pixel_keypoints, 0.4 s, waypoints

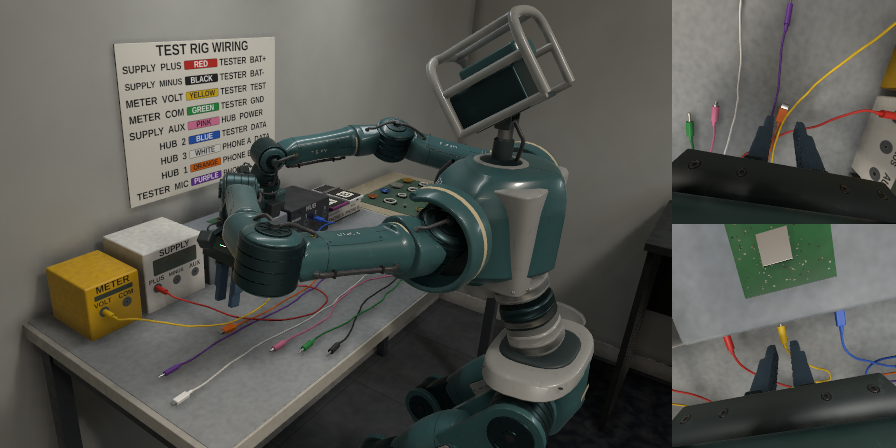R -182 35 1265, -19 86 47, 59 -29 75, 17. L -206 138 1052, -15 96 25, -78 -27 56, 27. Base. Camera 611, 4 -92 -38

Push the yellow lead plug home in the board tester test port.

R422465515410537513421529513 L398518500
